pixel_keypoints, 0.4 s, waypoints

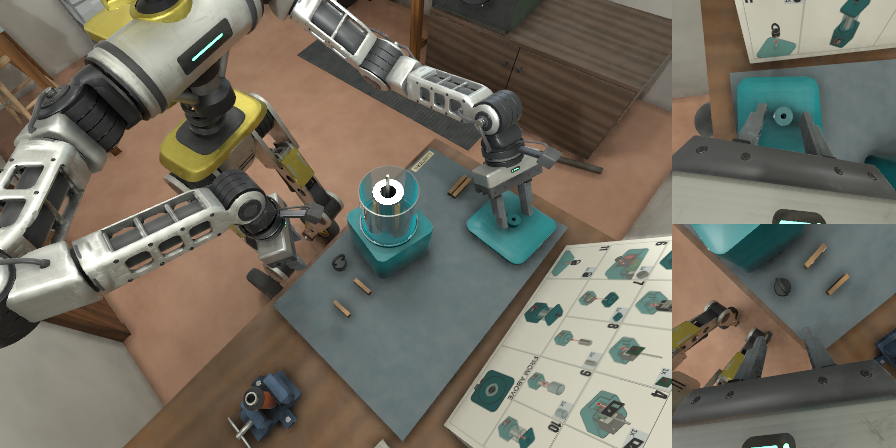R -74 51 672, 29 42 86, 22 84 -49, 50. L 349 -17 697, 36 82 44, -89 45 -10, 47. Base. Camera 707, -14 -47 -87

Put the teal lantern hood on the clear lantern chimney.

R431499500457515500463564500 L666407506662500506690477506 B500500500
